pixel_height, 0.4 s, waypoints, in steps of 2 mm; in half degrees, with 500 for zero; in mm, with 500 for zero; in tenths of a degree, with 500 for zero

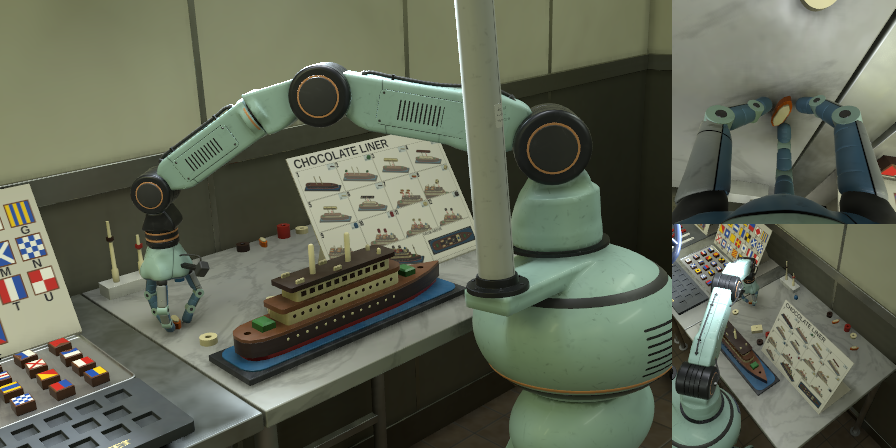R -341 595 1364, 0 100 1, -89 0 -45, 32, tips 0 -24 147, 21 12 146, -20 12 147. Base. Camera 1430, -2 30 95, 100 6 0

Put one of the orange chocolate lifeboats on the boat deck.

R172319416500500500487t500508500i495497500m506496500 B500500500
